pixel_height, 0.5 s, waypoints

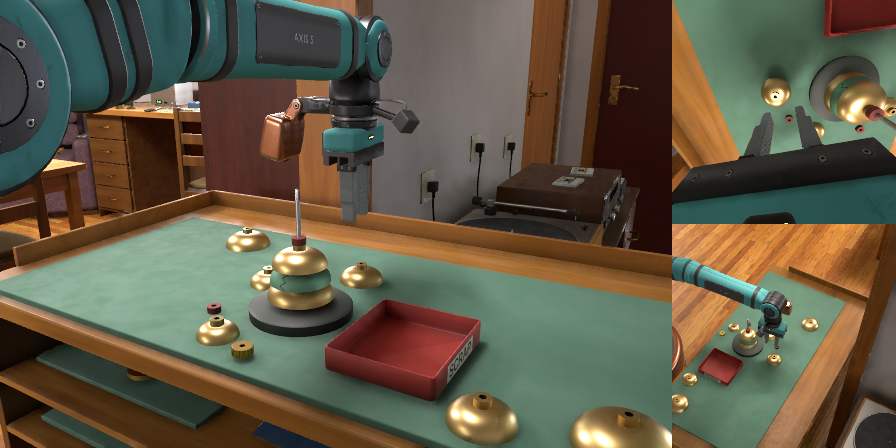R 25 215 800, 0 100 0, -43 0 -90, 32. Camera 341, 0 28 96, 100 1 0

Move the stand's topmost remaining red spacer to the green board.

R306164209500482500500
